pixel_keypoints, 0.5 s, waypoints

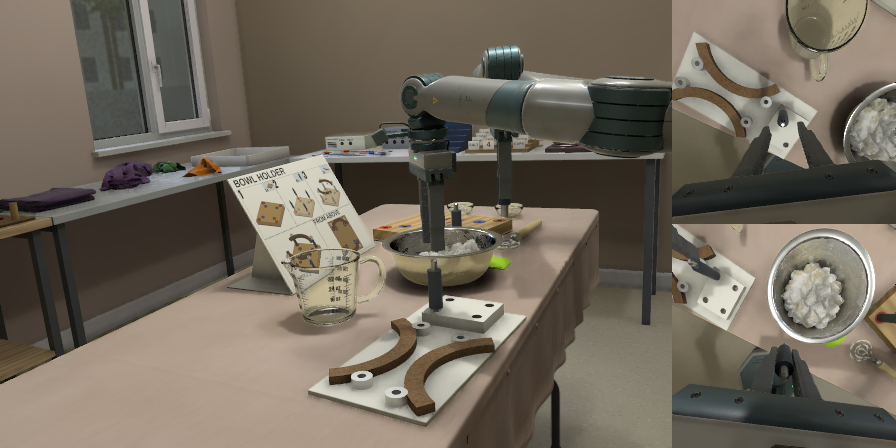R 354 -68 1277, 8 97 22, 18 -23 96, 25. L 177 29 1106, 8 97 22, -10 -21 97, 50. Base. Camera 445, -8 -97 -22

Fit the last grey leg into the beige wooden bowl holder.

R665365500667452504666447496 L595508517594593516604611517 B500500500
